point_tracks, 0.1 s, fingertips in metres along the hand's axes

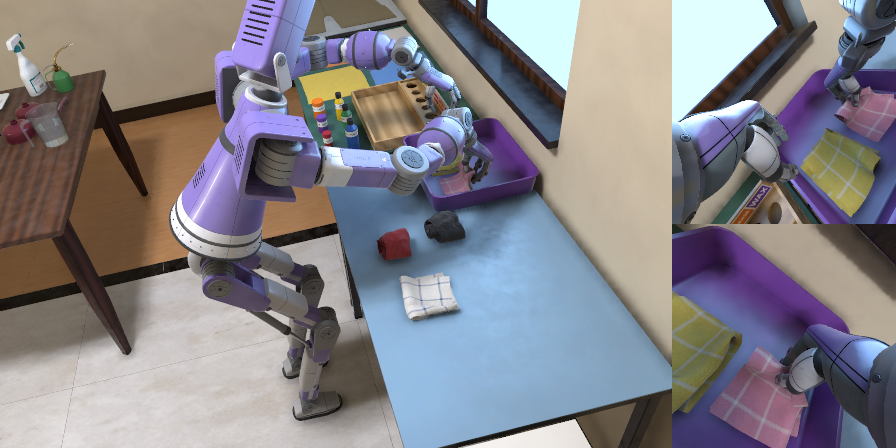R 407 -147 1709, -12 77 63, 97 -3 22, 0, tips 16 42 123, 21 55 127, 4 52 124, -13 47 122. L 334 -362 1779, 17 74 65, -96 -3 28, 39, tips 15 -20 125, 21 -74 125, 4 -74 126, -13 -75 122. Base. Camera 1876, -13 -74 -66
0: (480.4, 140.2, 1.634)
1: (466.3, 174.4, 1.707)
2: (472.4, 174.3, 1.711)
3 thumb: (0.016, 0.042, 0.123)
4 index: (0.021, 0.055, 0.127)
5 middle: (0.004, 0.052, 0.124)
6 ring: (-0.013, 0.047, 0.122)
10: (439.1, 73.6, 1.701)
11: (431.5, 108.6, 1.787)
12: (450.4, 108.1, 1.770)
13 thumb: (0.015, -0.020, 0.125)
14 index: (0.021, -0.074, 0.125)
15 middle: (0.004, -0.074, 0.126)
16 ring: (-0.013, -0.075, 0.122)
base: (0.000, 0.000, 0.000)

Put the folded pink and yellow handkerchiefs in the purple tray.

0: (482.7, 139.9, 1.636)
1: (470.5, 174.3, 1.710)
2: (476.6, 173.9, 1.714)
3 thumb: (0.016, 0.051, 0.120)
4 index: (0.020, 0.044, 0.123)
5 middle: (0.005, 0.051, 0.123)
10: (439.2, 73.6, 1.701)
11: (431.5, 108.6, 1.787)
12: (450.5, 108.1, 1.770)
15 middle: (0.004, -0.074, 0.125)
16 ring: (-0.013, -0.074, 0.122)
